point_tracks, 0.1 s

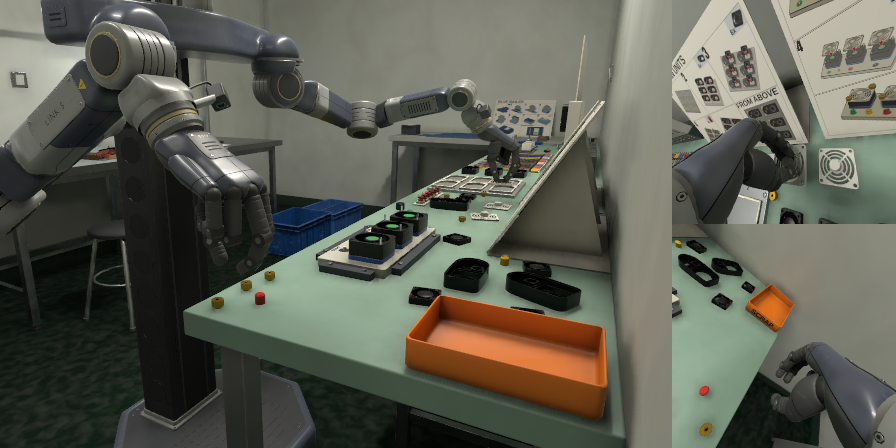R -111 36 511, -1 97 26, 88 13 -45, 23, tips 15 28 124, 24 66 126, 6 66 125, -10 40 66, -22 39 59. L 435 -125 1233, 0 96 26, -100 1 -3, 10, tips 15 -36 124, 24 -58 125, 7 -62 125, -9 -41 57, -21 -41 52. Base. Camera 267, 0 -97 -26
0: (227.8, 144.8, 0.481)
1: (218.1, 252.4, 0.521)
2: (249.2, 258.7, 0.502)
3: (0.015, 0.028, 0.124)
4: (0.024, 0.066, 0.126)
5: (0.006, 0.066, 0.125)
6: (-0.010, 0.040, 0.066)
7: (-0.022, 0.039, 0.059)
10: (504.4, 129.2, 1.201)
11: (494.5, 175.5, 1.232)
12: (505.6, 175.4, 1.233)
13: (0.015, -0.036, 0.124)
14: (0.024, -0.058, 0.125)
15: (0.007, -0.062, 0.125)
16: (-0.009, -0.041, 0.057)
17: (-0.021, -0.041, 0.052)
base: (0.000, 0.000, 0.000)

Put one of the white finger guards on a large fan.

0: (227.8, 144.9, 0.480)
1: (218.1, 252.5, 0.521)
2: (249.2, 258.8, 0.502)
4: (0.024, 0.066, 0.125)
7: (-0.021, 0.039, 0.060)
10: (497.3, 125.9, 1.162)
11: (488.9, 173.7, 1.194)
12: (496.7, 173.8, 1.194)
13: (0.017, -0.046, 0.121)
14: (0.023, -0.053, 0.124)
15: (0.006, -0.058, 0.124)
16: (-0.010, -0.042, 0.056)
17: (-0.021, -0.042, 0.051)
